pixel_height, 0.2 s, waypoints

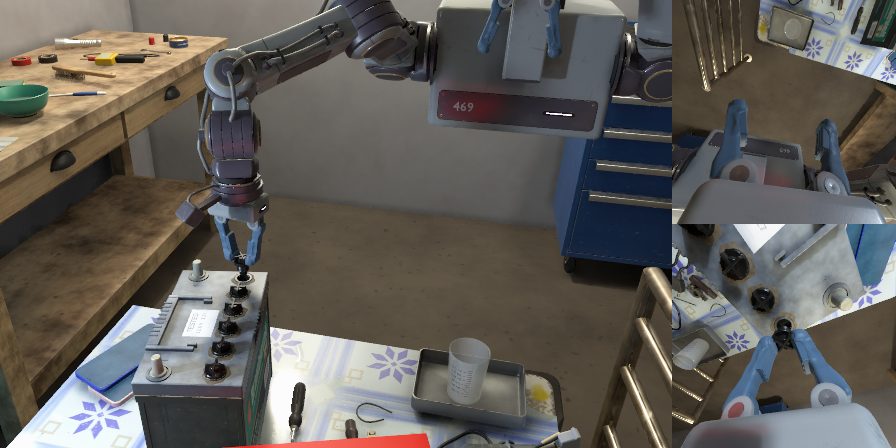R -130 454 739, 0 100 0, -93 0 37, 16. L 237 173 794, 0 100 0, -97 0 23, 72. Base. Camera 699, 0 48 88, 100 -1 0

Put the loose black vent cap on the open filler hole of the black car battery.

R241258235500500500484 L519044526
